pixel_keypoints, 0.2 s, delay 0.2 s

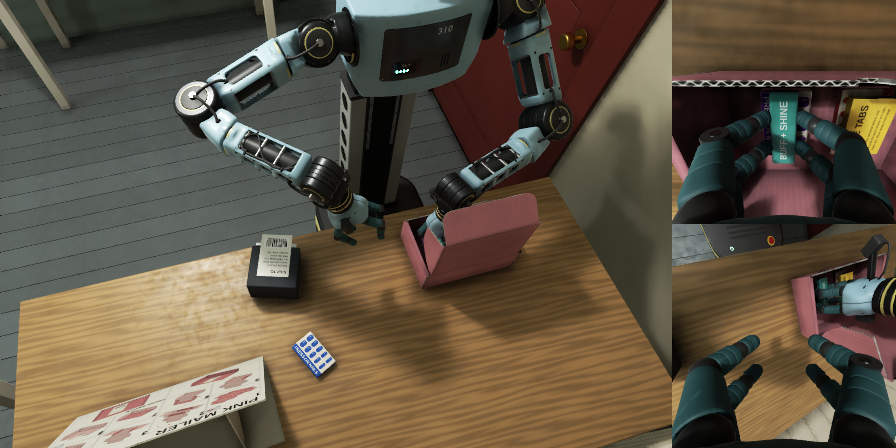R 66 16 1084, 42 45 79, 91 -22 -36, 49, tips 19 -33 131, 19 33 131, -19 33 131, -19 -33 131. L 264 47 1246, 1 53 85, 97 -22 13, 23, tips 19 19 131, 19 -20 131, -19 -20 131, -19 19 131. Base. Camera 1140, 0 -50 -87

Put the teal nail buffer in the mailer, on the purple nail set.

R507471500513514501544503499t500501500i500501500m500501500r500500500 L609493505609525507591531506t500502500i500498500m500498500r500502500
